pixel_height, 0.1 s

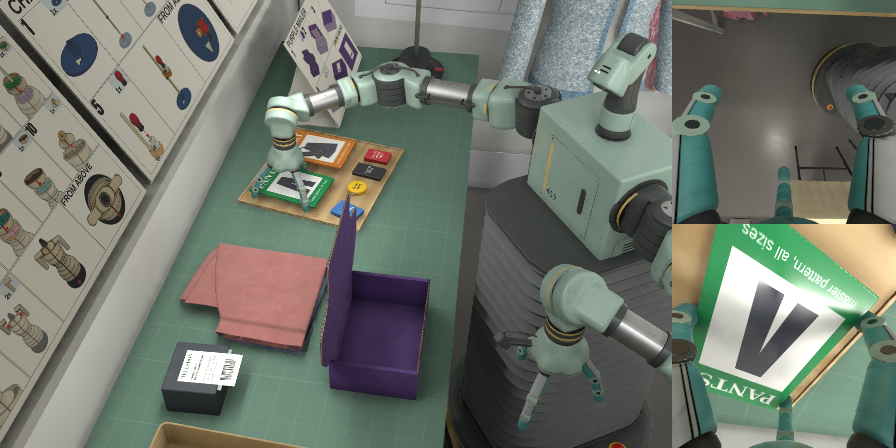R -156 1268 1555, -1 100 -3, -40 -3 -91, 142, tips 0 -97 137, 73 45 143, -73 45 143. L 333 1074 775, 0 100 0, -36 0 93, 142, tips 0 82 147, 71 -41 147, -71 -41 147. Base. Camera 1286, -2 67 75, 100 2 0

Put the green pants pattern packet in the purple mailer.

R287187030499500500500t500512506i496495502m504495502 L546388213504495502496t500492500i493504500m507504500 B500500500
